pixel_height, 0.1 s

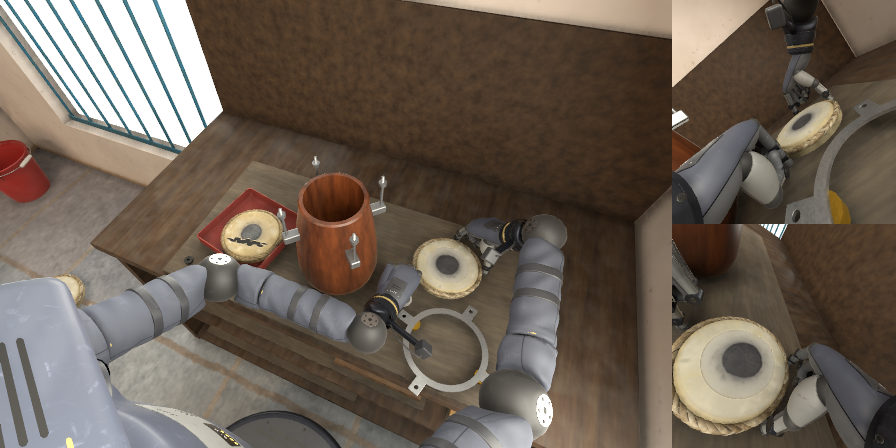R 295 764 471, -2 100 -2, -46 1 89, 61, tips 15 -5 124, 15 98 125, 6 43 74, -10 40 66, -21 39 59. L 143 765 394, 28 85 44, -45 52 -72, 0, tips 21 -44 80, 18 -47 124, 6 -44 75, -10 -40 66, -23 -38 59. Base. Camera 789, -3 80 60, 100 4 0

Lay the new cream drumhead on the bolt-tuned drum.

R469253025500500500499t500500500i500500500m500500500r500500500l500500500 L413282025500500500500t501500500i500499500m500500500r500500500l501500501 B500500500
